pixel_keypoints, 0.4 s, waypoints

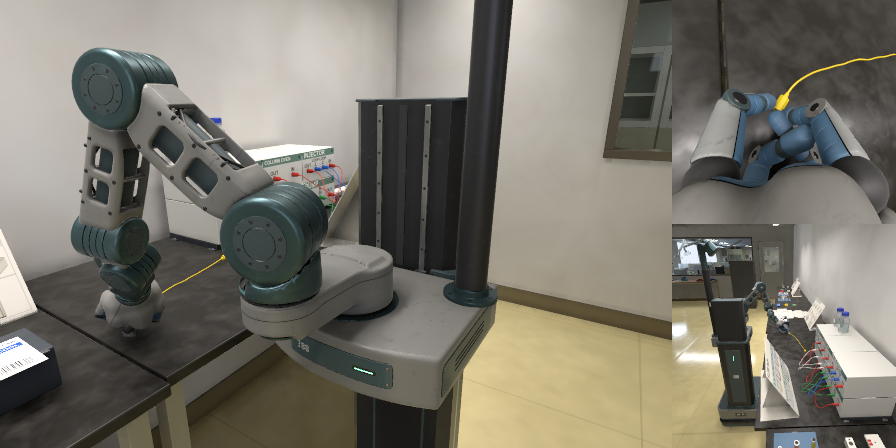R -421 204 878, -35 52 78, 93 16 32, 0, tips 0 -27 159, 3 0 151, 0 -13 138, 23 0 98. Base. Camera 1250, -2 -96 -29

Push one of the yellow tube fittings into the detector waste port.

R298611500289642496309645504t500483498i485500488m500508507r500500500 B500500500
